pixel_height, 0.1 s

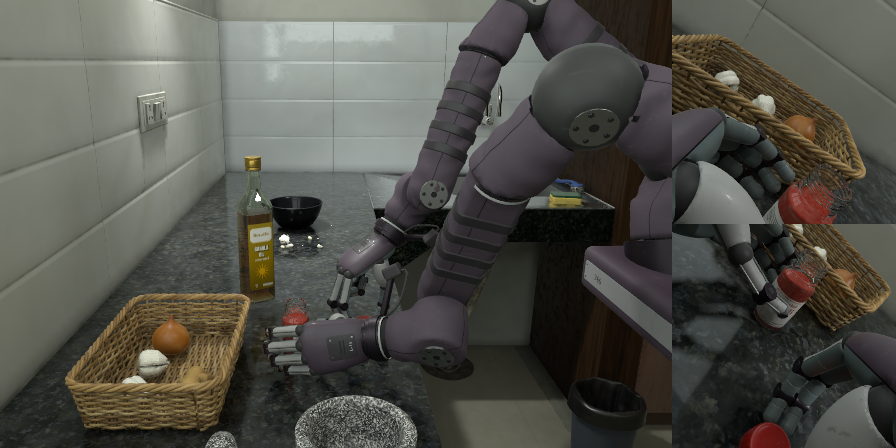R 51 446 942, 0 100 1, -93 0 -36, 35, tips 14 12 140, 24 62 141, 6 62 141, -9 32 70, -22 32 62. L -59 411 829, -45 34 83, 88 0 48, 66, tips 15 -1 140, 21 -82 141, 4 -82 141, -12 -83 136, -27 -84 121. Camera 467, 0 27 96, 100 0 0

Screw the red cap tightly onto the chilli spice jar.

R363319018500500499482t503529493i497488495m500489494r500500496l500500497 L296327056500500500493t500498500i500505500m500505500r500505500l500505500
